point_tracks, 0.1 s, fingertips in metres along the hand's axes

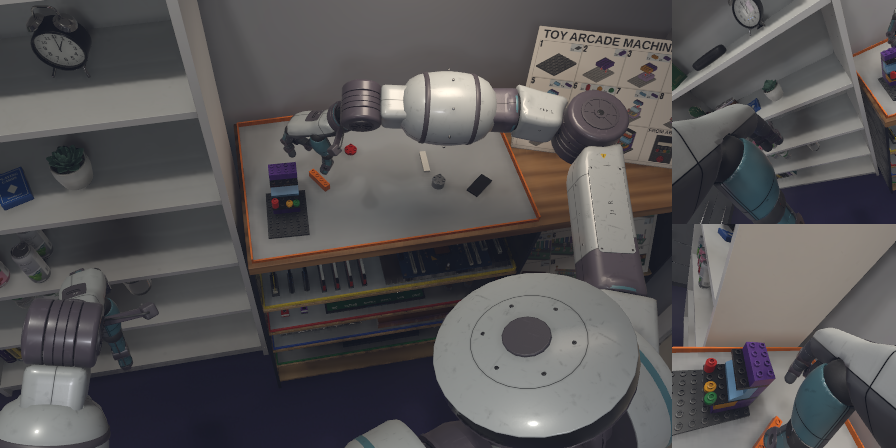R -65 -149 1384, -3 54 84, -85 -45 27, 44, tips 21 14 153, 21 102 154, 9 54 92. L -368 162 982, 0 55 83, 47 73 -49, 119, tips 21 14 152, 30 -130 154, 6 -130 154. Camera 1183, 0 -55 -83
0: (306.1, 123.0, 1.283)
1: (318.6, 164.3, 1.376)
2: (295.3, 152.5, 1.393)
3 thumb: (0.021, 0.014, 0.153)
4 index: (0.021, 0.102, 0.154)
5 middle: (0.009, 0.054, 0.092)
10: (84.4, 288.4, 0.882)
11: (123.0, 357.9, 0.949)
12: (98.2, 288.8, 1.016)
13 thumb: (0.021, 0.014, 0.152)
14 index: (0.030, -0.130, 0.154)
15 middle: (0.006, -0.130, 0.154)

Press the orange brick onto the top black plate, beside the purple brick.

0: (312.1, 124.0, 1.296)
1: (323.2, 165.8, 1.387)
2: (302.7, 151.5, 1.409)
10: (84.2, 288.5, 0.882)
11: (122.8, 358.1, 0.948)
12: (98.0, 288.9, 1.016)
